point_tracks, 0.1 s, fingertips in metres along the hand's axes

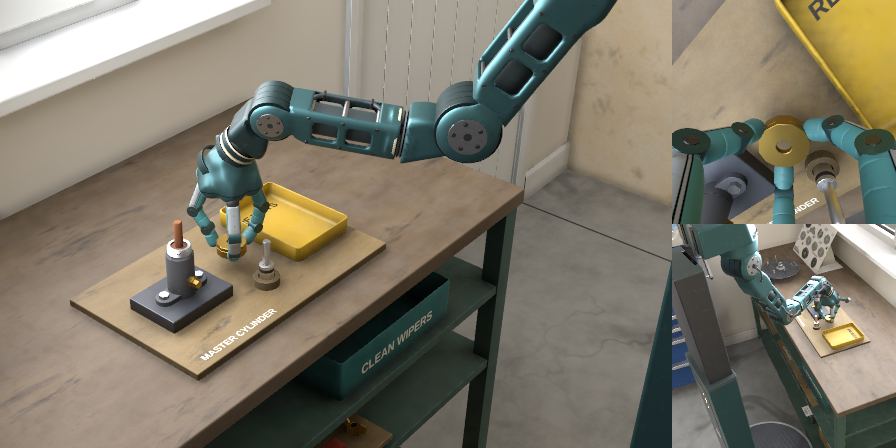R -157 27 1676, -3 85 53, 94 20 -27, 39, tips 0 -28 152, 24 14 152, -24 14 152. Base. Camera 979, 2 -84 -54
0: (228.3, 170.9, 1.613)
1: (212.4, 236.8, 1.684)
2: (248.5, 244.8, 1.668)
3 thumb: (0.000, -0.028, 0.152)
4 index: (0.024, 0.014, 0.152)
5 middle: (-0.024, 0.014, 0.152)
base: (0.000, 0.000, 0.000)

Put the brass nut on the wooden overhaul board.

0: (230.1, 182.2, 1.623)
1: (218.6, 247.8, 1.694)
2: (245.3, 254.0, 1.682)
3 thumb: (0.000, -0.010, 0.145)
4 index: (0.005, 0.003, 0.142)
5 middle: (-0.002, 0.002, 0.141)
